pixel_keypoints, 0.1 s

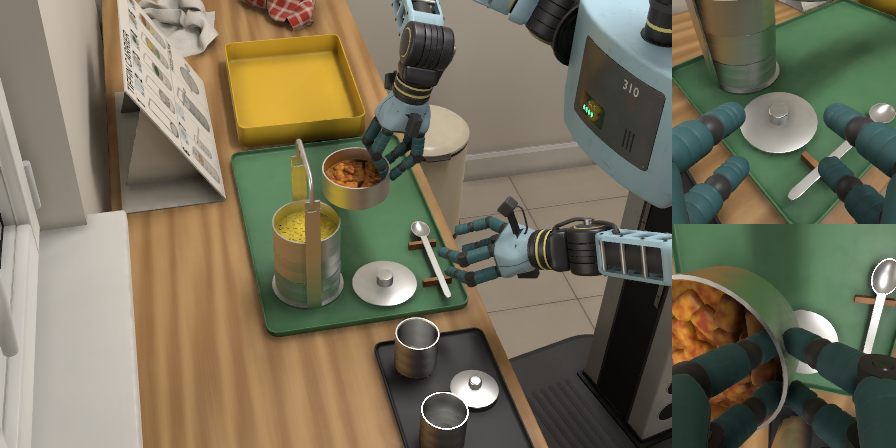R 82 -95 1576, -24 78 58, 93 3 36, 0, tips 18 -7 130, 19 7 130, -19 6 130, -19 -6 131. L 192 42 1518, -79 3 62, 50 -56 66, 44, tips 19 30 131, 19 -30 131, -19 -30 131, -19 30 131. Base. Camera 1151, 0 -76 -65

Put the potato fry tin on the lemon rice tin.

R565342479537437479550438479t501521487i500468477m500469477r500534475 L689537500629522499613555501t500500500i500500500m500500500r500500500 B500500500
